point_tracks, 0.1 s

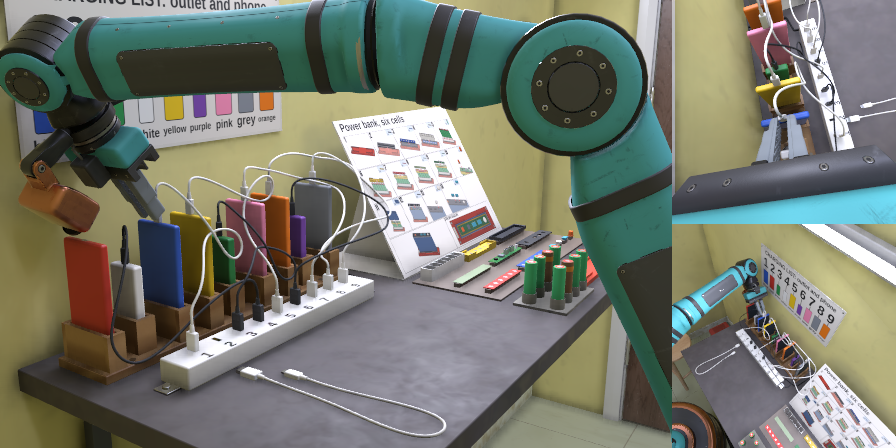R -242 -21 929, 34 69 64, 81 13 -57, 11. Base. Camera 384, -1 -97 -23
0: (96.8, 135.2, 0.852)
1: (140.2, 205.0, 0.937)
2: (155.8, 207.9, 0.920)
base: (0.000, 0.000, 0.000)

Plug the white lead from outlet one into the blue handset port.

0: (97.8, 141.6, 0.855)
1: (143.2, 211.9, 0.937)
2: (153.3, 213.8, 0.925)
